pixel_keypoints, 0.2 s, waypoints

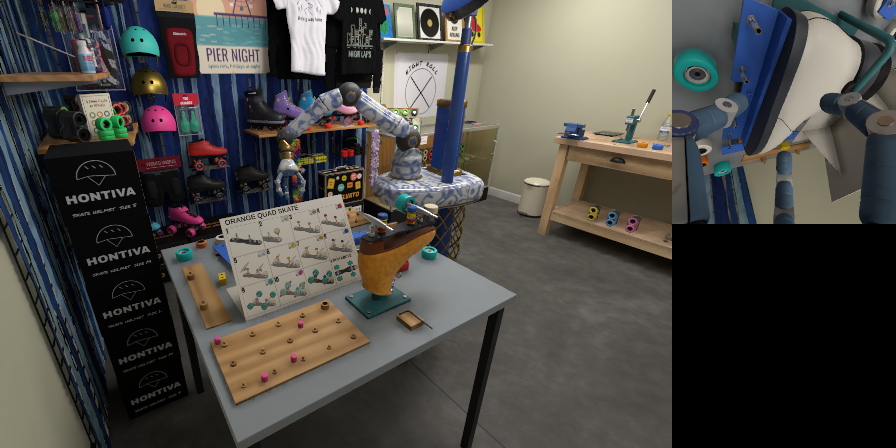R -196 -125 1499, 9 99 -13, 35 -15 -93, 76, tips 0 -46 147, 39 23 146, -40 23 146. Base. Camera 1424, 0 -92 -40

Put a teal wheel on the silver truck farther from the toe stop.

R442424511436466515450463523t500500500i499500500m499500500 B500500500
